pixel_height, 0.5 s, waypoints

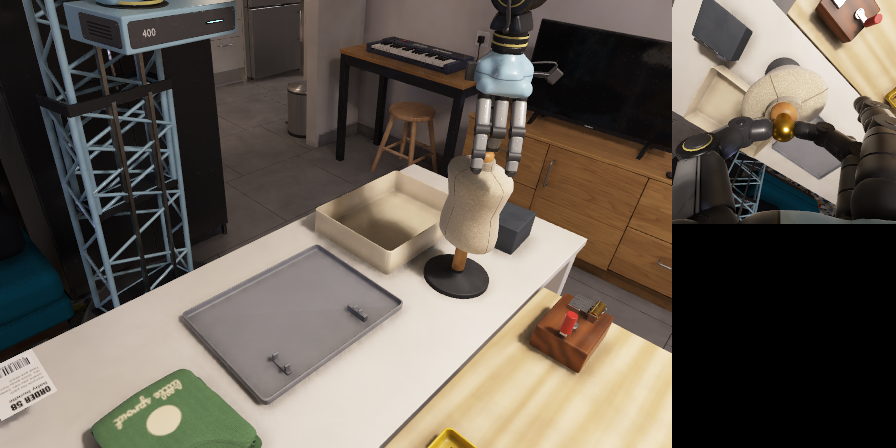R 312 377 869, 1 100 0, -12 0 -99, 21, tips 0 -24 157, 30 95 176, 0 20 159, -30 95 176. Camera 717, 2 55 83, 100 -4 0

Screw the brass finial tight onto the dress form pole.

R486143339501602500485t500517491i500500500m500474485r500501500
